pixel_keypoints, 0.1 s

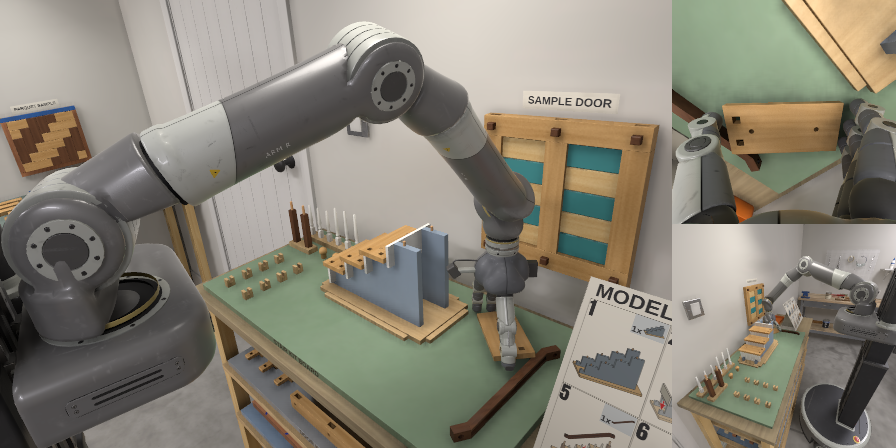R 331 213 919, 9 93 35, 15 -37 92, 152, tips 0 -96 174, 30 94 176, 0 94 176, -30 94 176. Base. Camera 647, -11 -91 -41

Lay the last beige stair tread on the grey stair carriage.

R663578501669697502653623501t500499500i500499500m500500500r500500500 B500500500
